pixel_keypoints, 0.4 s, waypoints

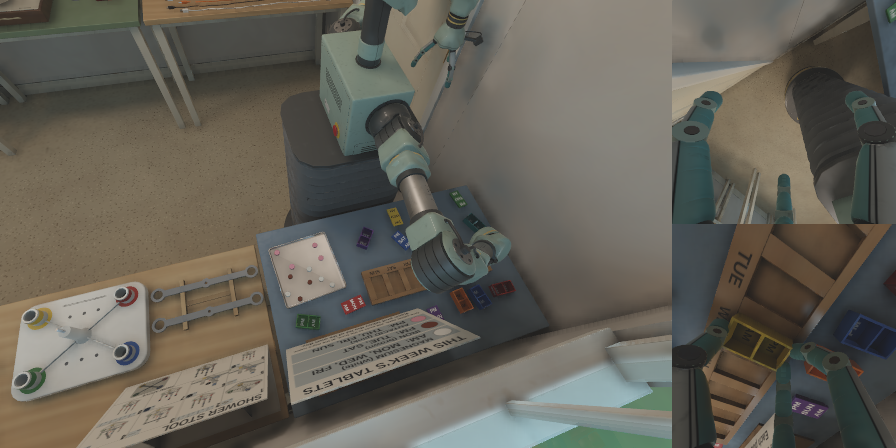R 372 167 987, -7 47 88, 29 85 -43, 54, tips 0 -74 148, 13 7 147, -14 7 147. L 352 -542 1069, -8 47 88, 30 85 -42, 142, tips 0 82 147, 71 -41 147, -71 -41 147. Base. Camera 959, 7 -47 -88

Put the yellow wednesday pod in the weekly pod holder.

R631556500610563497618589503t500512506i501501498m502501498 L613215500 B500500500
